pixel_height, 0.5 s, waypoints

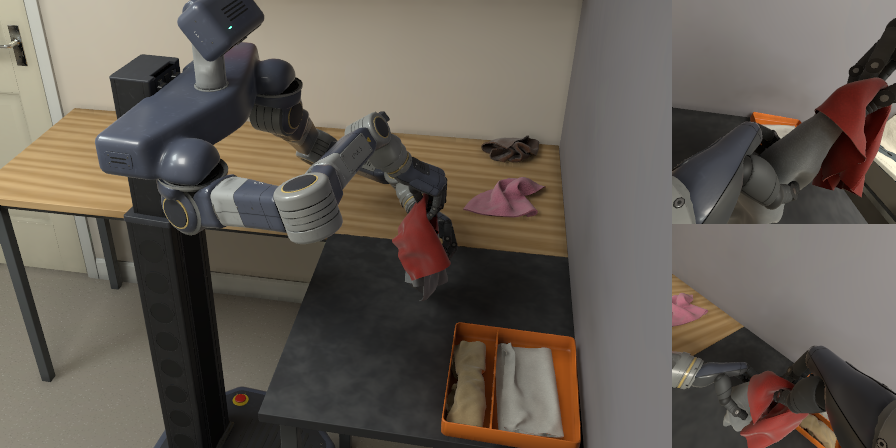R 177 825 1363, 6 98 20, 100 -5 -3, 0, tips 15 40 125, 22 52 126, 5 49 126, -12 47 122, -28 49 110. L 189 959 1387, -30 41 -86, -94 3 33, 40, tips 15 -19 124, 21 -72 125, 4 -75 125, -12 -76 122, -27 -74 109. Base. Camera 1129, -1 54 84, 100 1 0

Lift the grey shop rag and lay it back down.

R425205304t503527489i498483494m500493496r500500500l500500500 L427251170500500500483t500492500i500510500m500510500r500510500l500510500 B500500500
